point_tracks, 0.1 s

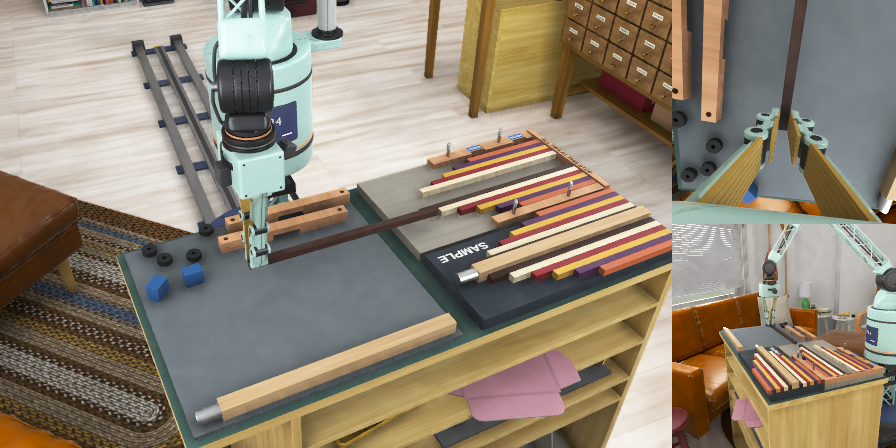R -150 53 1303, -2 81 59, 44 54 -72, 14. Camera 927, 0 -79 -61
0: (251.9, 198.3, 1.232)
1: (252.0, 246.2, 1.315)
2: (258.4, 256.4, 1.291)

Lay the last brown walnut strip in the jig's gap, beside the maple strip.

0: (276.9, 188.1, 1.257)
1: (276.9, 235.8, 1.340)
2: (282.5, 244.0, 1.320)
